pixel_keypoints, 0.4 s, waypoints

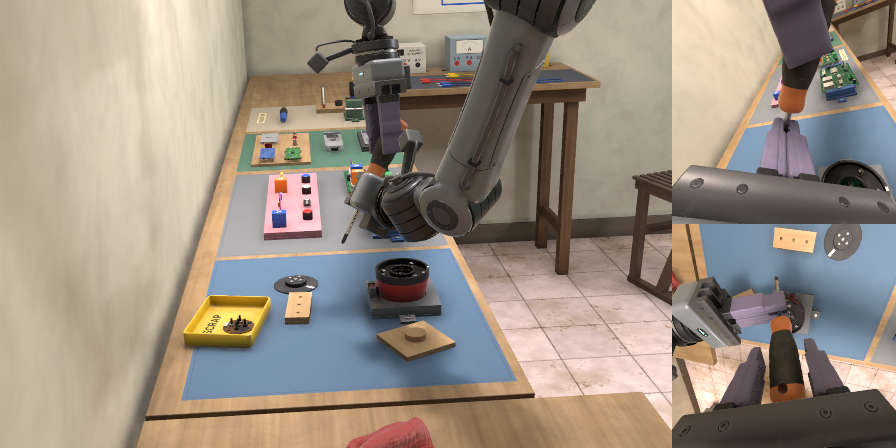R 73 -117 1222, 11 99 12, -29 -9 95, 47. L 41 -38 1218, -28 -8 96, 86 41 29, 5. Base. Camera 544, -4 -94 -33

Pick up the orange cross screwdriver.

R539260500 L571467505547462504535459505
